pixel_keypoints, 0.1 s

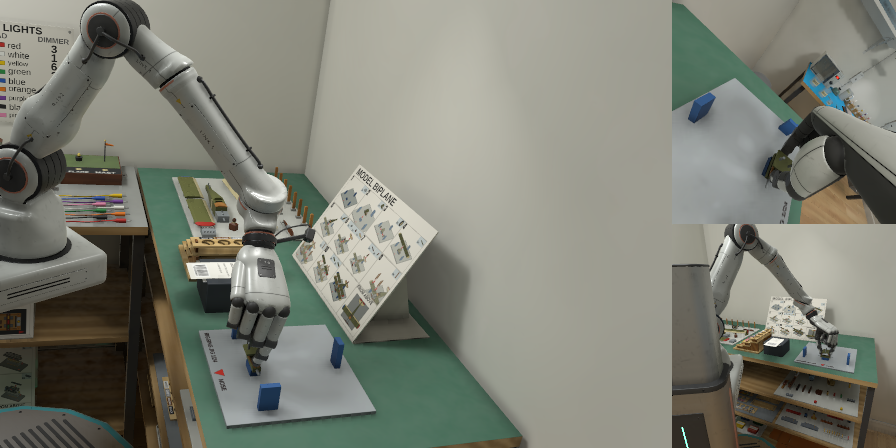R -153 240 1311, -28 91 30, 33 38 -86, 12, tips 22 42 177, 22 86 179, 9 64 90, -14 60 80, -31 59 73. Base. Camera 793, 16 -91 -38

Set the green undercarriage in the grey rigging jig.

R435604500417682498421692502t500499500i500501500m500500501r500500500l501500500 B500500500
